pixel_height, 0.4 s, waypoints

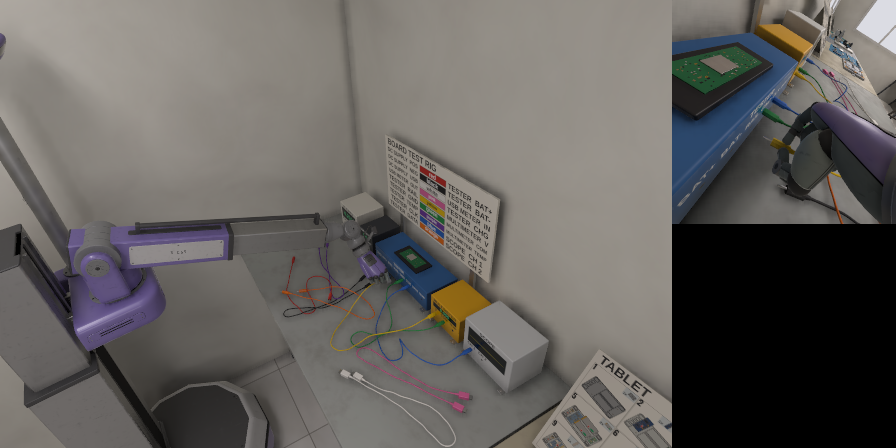R 48 1070 1140, 19 97 11, 49 0 -87, 0, tips 17 37 105, 19 56 103, 7 33 70, -8 29 64, -17 31 56. Base. Camera 1098, -7 57 82, 99 12 0

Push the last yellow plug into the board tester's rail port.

R382280030t504521482i504483488m500500501r500500499l500500501
